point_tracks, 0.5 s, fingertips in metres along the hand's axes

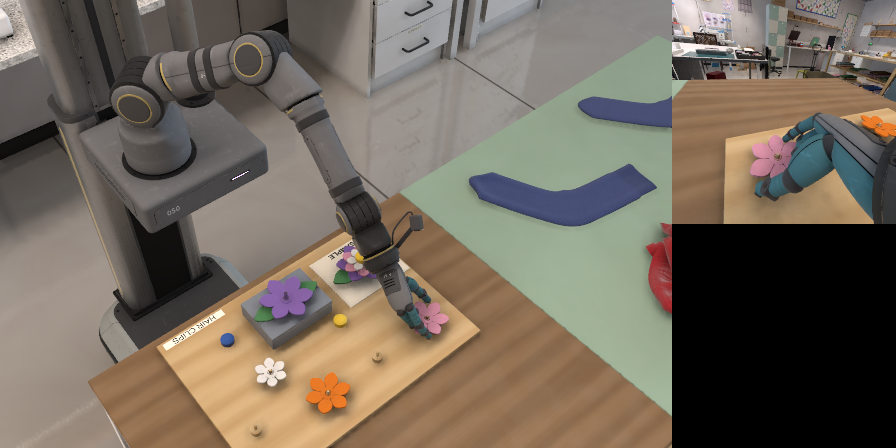R 157 161 1273, 62 56 56, -7 74 -67, 43, tips 13 1 105, 13 77 106, 5 37 62. Base. Camera 1083, -1 -67 -74
0: (385.3, 279.9, 1.206)
1: (424.8, 300.6, 1.294)
2: (425.3, 330.4, 1.252)
3 thumb: (0.013, 0.001, 0.105)
4 index: (0.013, 0.077, 0.106)
5 middle: (0.005, 0.037, 0.062)
base: (0.000, 0.000, 0.000)

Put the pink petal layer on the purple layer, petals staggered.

0: (385.2, 279.9, 1.206)
1: (424.8, 302.8, 1.291)
2: (425.2, 328.2, 1.255)
3 thumb: (0.013, 0.008, 0.105)
4 index: (0.013, 0.072, 0.106)
5 middle: (0.005, 0.037, 0.063)
